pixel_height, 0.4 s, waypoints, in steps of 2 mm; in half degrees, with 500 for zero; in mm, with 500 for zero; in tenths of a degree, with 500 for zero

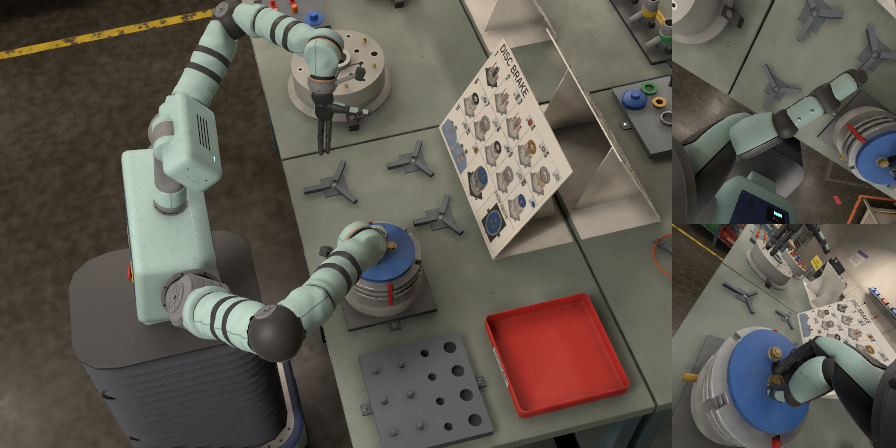R -26 1514 1029, 0 100 0, 33 0 94, 14, tips 13 25 105, 18 51 105, 3 53 105. L -121 1432 1277, 0 41 -91, 19 -89 -41, 71, tips 101 -4 42, 19 -89 104, 4 -85 108. Base. Camera 2545, -6 80 59, 100 7 0

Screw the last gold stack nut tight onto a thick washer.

R375256515499409500511t499495500i500507500m500505500 L327142556500500500501t500500500i500499500m500499499 B500500500
